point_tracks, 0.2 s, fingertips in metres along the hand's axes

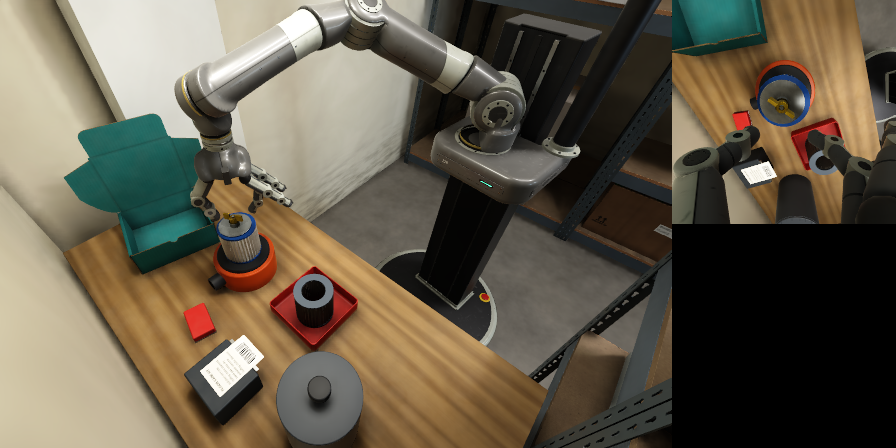R -243 -35 791, -4 71 70, 93 -23 29, 65, tips 0 -45 176, 30 125 157, 0 43 178, -30 125 157. Base. Camera 811, 1 -70 -72
0: (222.9, 166.1, 0.707)
1: (214.1, 212.0, 0.779)
2: (250.5, 204.4, 0.803)
3 thumb: (0.000, -0.045, 0.176)
4 index: (0.030, 0.125, 0.157)
5 middle: (0.000, 0.043, 0.178)
6 ring: (-0.030, 0.125, 0.157)
base: (0.000, 0.000, 0.000)

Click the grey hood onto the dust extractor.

0: (235.2, 171.0, 0.674)
1: (222.1, 222.4, 0.732)
2: (257.6, 210.2, 0.774)
4 index: (0.030, 0.125, 0.156)
